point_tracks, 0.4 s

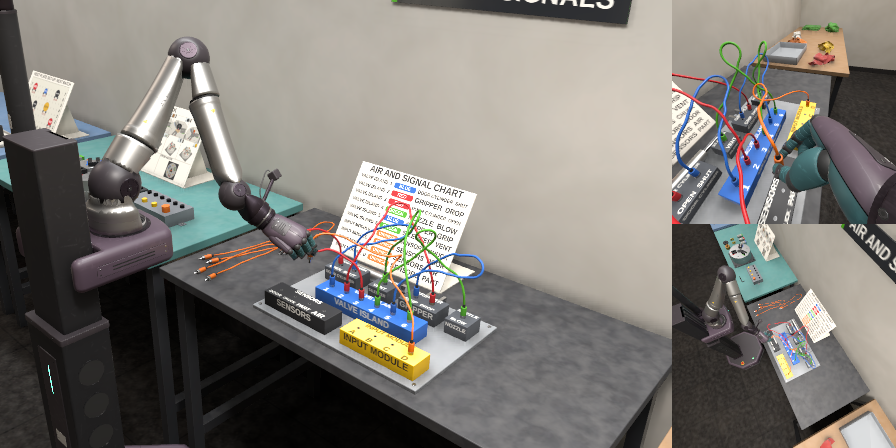R -67 67 1640, 38 56 74, 75 28 -60, 1, tips 15 36 124, 16 59 125, 6 45 62, -10 43 56, -22 42 51. Base. Camera 1726, 2 -92 -40
0: (287.4, 222.6, 1.551)
1: (305.0, 248.5, 1.646)
2: (311.0, 251.1, 1.633)
3: (0.015, 0.036, 0.124)
4: (0.016, 0.059, 0.125)
5: (0.006, 0.045, 0.062)
6: (-0.010, 0.043, 0.056)
7: (-0.022, 0.042, 0.051)
base: (0.000, 0.000, 0.000)

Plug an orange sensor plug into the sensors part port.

0: (287.4, 257.8, 1.586)
1: (304.7, 281.1, 1.681)
2: (310.5, 283.8, 1.669)
3: (0.016, 0.050, 0.120)
4: (0.019, 0.044, 0.120)
5: (0.006, 0.045, 0.063)
